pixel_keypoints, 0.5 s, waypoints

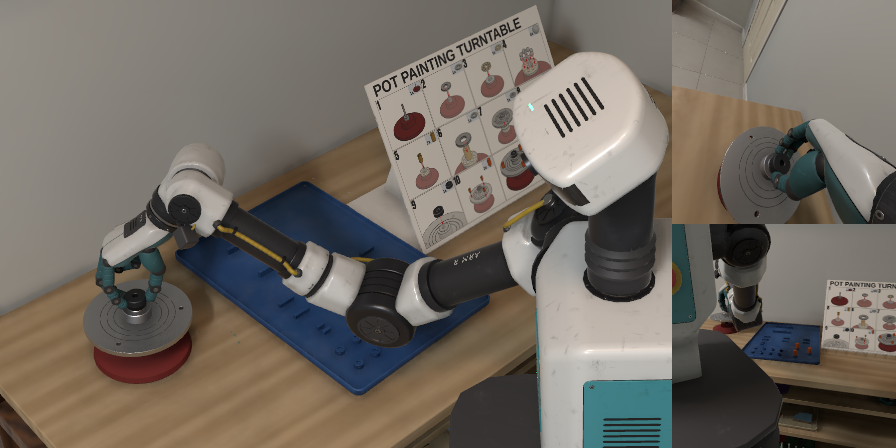R -292 104 1620, 0 79 62, -99 8 -10, 24, tips 14 27 124, 25 65 125, 6 66 125, -10 40 61, -21 39 55. Base. Camera 1930, 0 -79 -62

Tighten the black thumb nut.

R290510500303614492296598507t504520494i498489496m500489496r500501496l500501497 B500500500
